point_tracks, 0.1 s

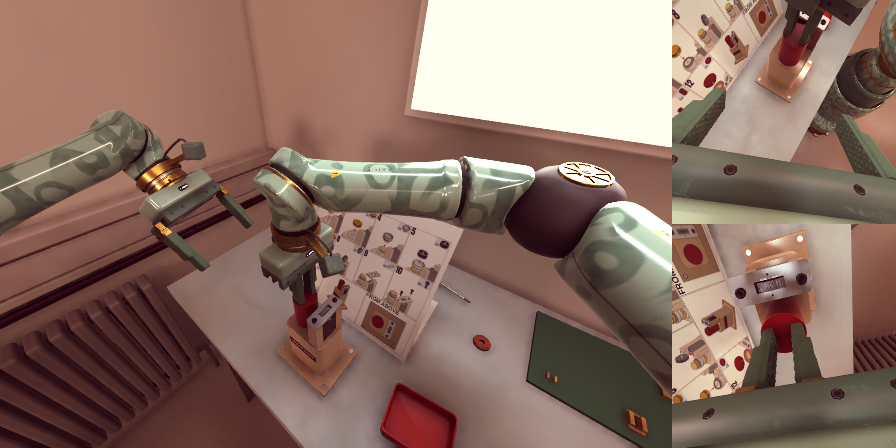R -56 119 439, 0 81 59, -63 46 -62, 16. L -195 29 442, 61 74 28, -32 56 -76, 110. Base. Camera 545, 0 -81 -59
0: (296.8, 238.1, 0.367)
1: (310.4, 284.3, 0.450)
2: (295.8, 297.2, 0.427)
10: (171.0, 186.7, 0.409)
11: (197.5, 264.5, 0.392)
12: (246.7, 219.4, 0.492)
base: (0.000, 0.000, 0.000)

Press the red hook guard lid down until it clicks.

0: (297.1, 243.7, 0.374)
1: (310.6, 288.4, 0.456)
2: (296.3, 301.4, 0.434)
10: (171.2, 186.8, 0.410)
11: (197.7, 264.3, 0.393)
12: (246.7, 219.4, 0.493)
